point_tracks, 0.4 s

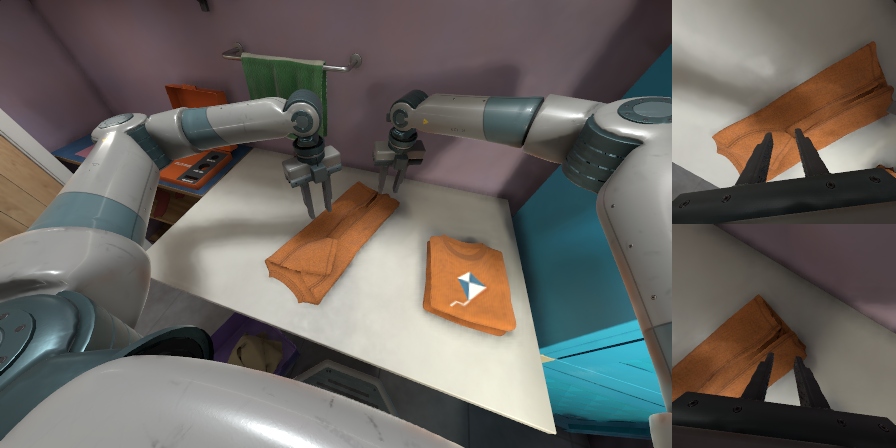R 168 -115 723, 0 54 84, 100 -4 2, 37. L -45 -39 626, 7 68 73, 88 -39 28, 41. Base. Head 18 50. Camera 569, 0 -64 -77
0: (395.2, 158.3, 0.622)
1: (378.1, 187.7, 0.723)
2: (395.7, 187.1, 0.724)
10: (312.8, 172.7, 0.539)
11: (328.4, 205.0, 0.635)
12: (309.0, 213.1, 0.618)
base: (0.000, 0.000, 0.000)
head: (0.313, 0.874)

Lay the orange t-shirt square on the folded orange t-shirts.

0: (403.3, 156.3, 0.627)
1: (385.7, 189.9, 0.716)
2: (401.8, 184.7, 0.731)
10: (314.3, 159.3, 0.573)
11: (328.8, 191.1, 0.672)
12: (311.6, 200.8, 0.647)
